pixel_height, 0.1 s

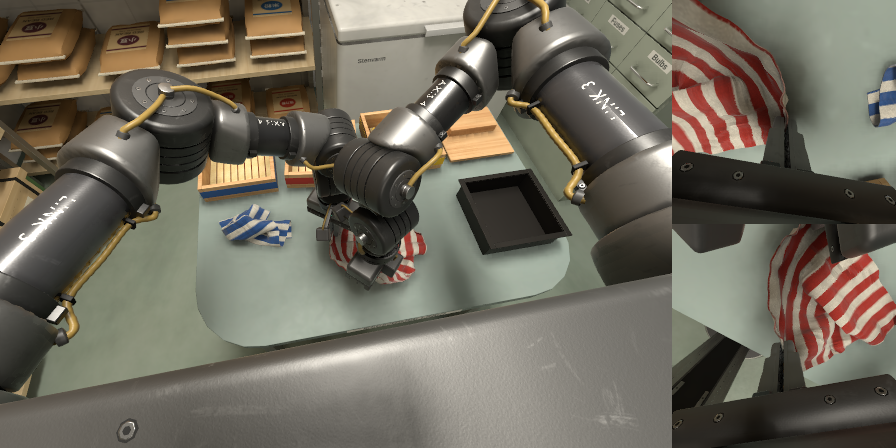R 66 579 214, 0 100 0, 56 0 83, 3. L -3 649 349, 0 100 0, -88 0 47, 3. Camera 681, 0 87 49, 100 0 0

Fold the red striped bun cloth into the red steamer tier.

R371269108500500500497 L333226043500487500502
